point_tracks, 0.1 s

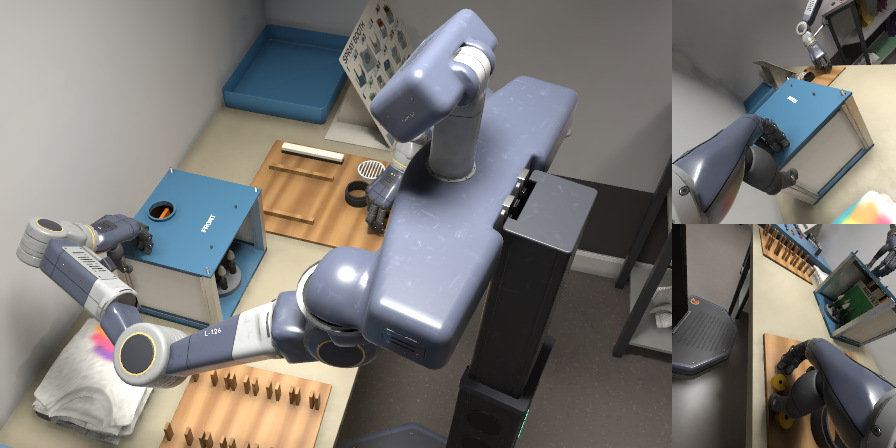R 122 -6 1712, 0 70 72, -73 49 -48, 38, tips 15 21 125, 24 73 126, 6 73 125, -10 40 66, -21 39 60. L -390 66 1394, 11 54 83, -53 74 -41, 34, tips 15 -22 124, 21 -72 126, 4 -72 125, -12 -72 121, -27 -73 109. Base. Camera 2055, 0 -69 -72
0: (388.9, 183.6, 1.626)
1: (394.2, 214.6, 1.726)
2: (377.5, 226.2, 1.699)
3: (0.015, 0.021, 0.125)
4: (0.024, 0.073, 0.126)
5: (0.006, 0.073, 0.125)
6: (-0.010, 0.040, 0.066)
7: (-0.021, 0.039, 0.060)
10: (112.7, 223.3, 1.295)
11: (126.4, 267.3, 1.383)
12: (144.4, 246.2, 1.406)
13: (0.015, -0.022, 0.124)
14: (0.021, -0.072, 0.126)
15: (0.004, -0.072, 0.125)
16: (-0.012, -0.072, 0.121)
17: (-0.027, -0.073, 0.109)
base: (0.000, 0.000, 0.000)

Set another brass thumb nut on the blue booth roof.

0: (388.7, 183.7, 1.627)
1: (392.7, 215.7, 1.724)
2: (378.9, 225.3, 1.701)
3: (0.015, 0.027, 0.125)
4: (0.024, 0.067, 0.126)
5: (0.006, 0.068, 0.125)
7: (-0.022, 0.039, 0.059)
10: (113.7, 224.7, 1.299)
11: (126.9, 269.2, 1.386)
12: (145.2, 247.9, 1.409)
14: (0.021, -0.071, 0.125)
15: (0.004, -0.074, 0.127)
